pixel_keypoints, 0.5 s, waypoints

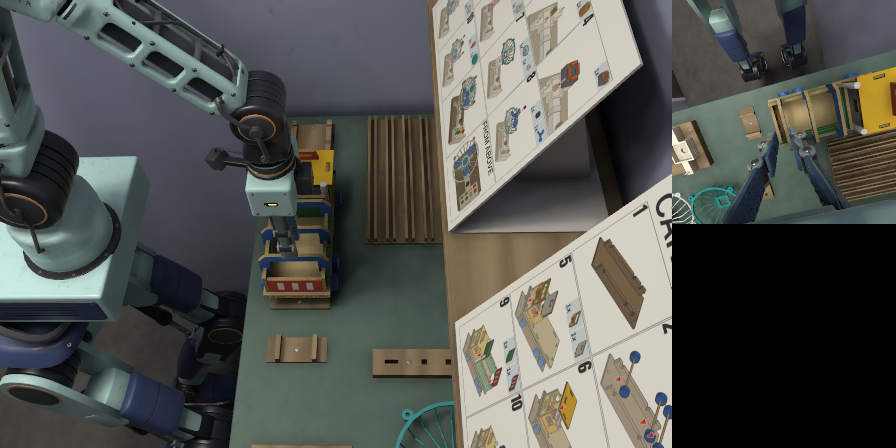R -72 24 1034, 7 58 81, 4 -82 58, 22. Base. Camera 1024, -7 -57 -82

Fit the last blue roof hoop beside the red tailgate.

R432434419443536423446493430 B500500500
